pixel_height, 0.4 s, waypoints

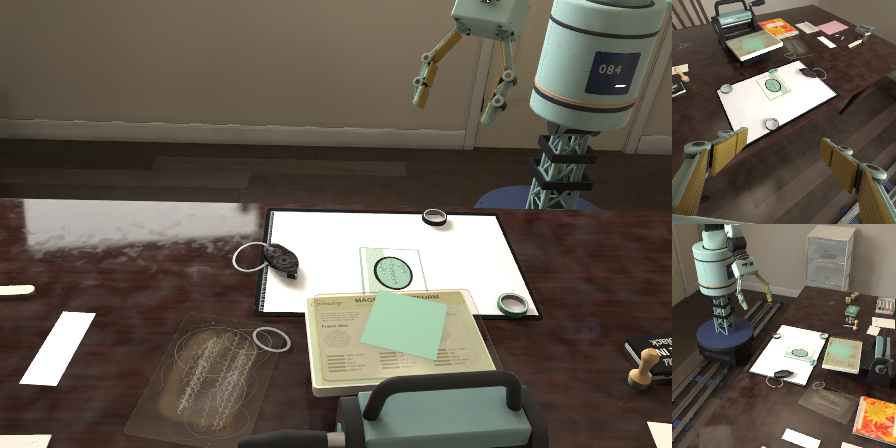R 247 463 1083, -32 81 -49, -80 5 60, 134. Base. Camera 644, 2 57 82, 100 -4 0

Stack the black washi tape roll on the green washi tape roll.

R448126158498465505462 B500500500
